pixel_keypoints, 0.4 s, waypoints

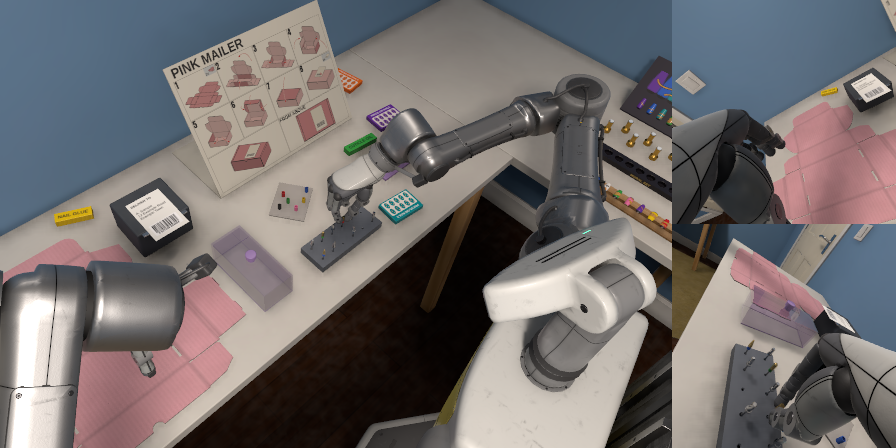R 16 -15 1196, -16 64 75, -93 16 -33, 0, tips 17 42 134, 18 59 135, 7 48 73, -11 44 64. L -270 136 689, -7 62 78, 82 48 -31, 104, tips 9 10 133, 25 -112 135, 6 -113 135, -11 -113 131. Camera 977, 7 -62 -78

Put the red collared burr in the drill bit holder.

R526393480519455481510456482t501507498i501494498m500501496r500501498 L254586500317705500246625500
